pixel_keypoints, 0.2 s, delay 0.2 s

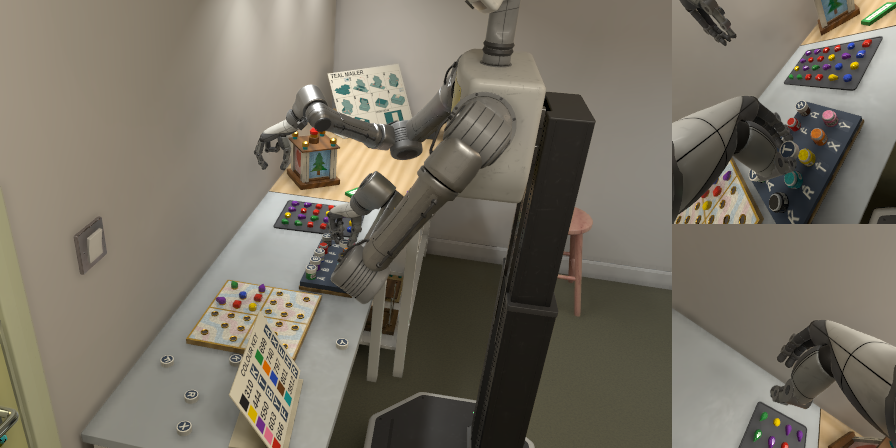R -190 -179 1886, -5 88 47, -98 -13 14, 39, tips 14 23 134, 25 78 135, 7 78 136, -11 44 71. L 24 47 1783, -4 88 47, 75 34 -56, 23, tips 15 -30 134, 26 -69 136, 7 -68 135, -11 -46 60. Base. Camera 990, 4 -88 -47

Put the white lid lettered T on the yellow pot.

R437354500448412500427409500t500500500i500500500m500501500r500500500 L509469503511528505504522500t501482495i498511497m499507497r500501500 B500500500
